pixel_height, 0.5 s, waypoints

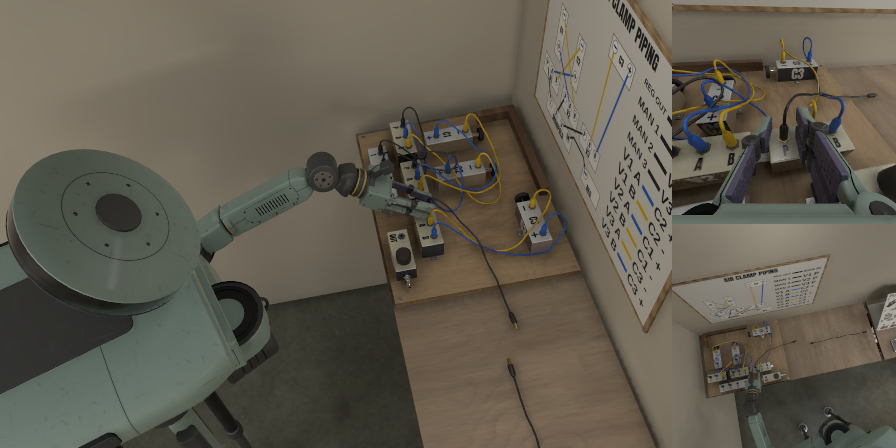R 50 1228 964, 87 49 -5, -3 -3 -100, 30. Base. Camera 1326, -10 80 60, 99 12 0

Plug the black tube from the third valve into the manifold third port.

R414198122500500500500 B500500500
